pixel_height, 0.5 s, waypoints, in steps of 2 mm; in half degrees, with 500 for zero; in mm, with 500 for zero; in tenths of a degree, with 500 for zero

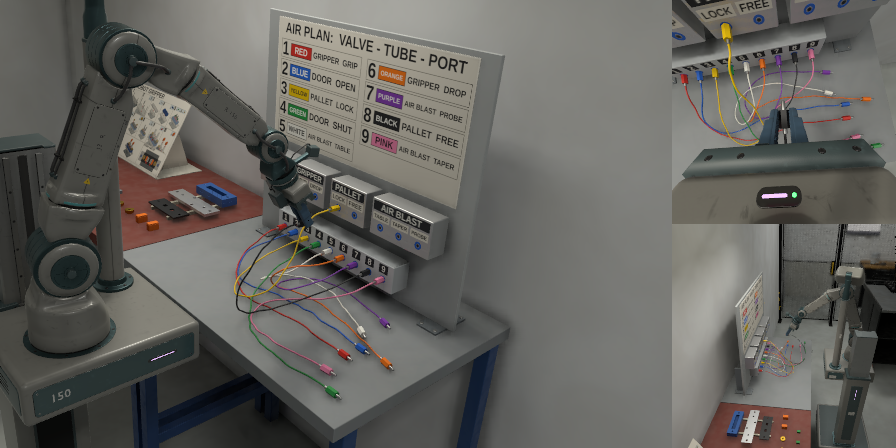R -25 585 1361, 39 87 30, 61 0 -80, 14. Base. Camera 1686, 3 40 92, 100 -8 0

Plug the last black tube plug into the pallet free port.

R304211556500490500486 B500500500
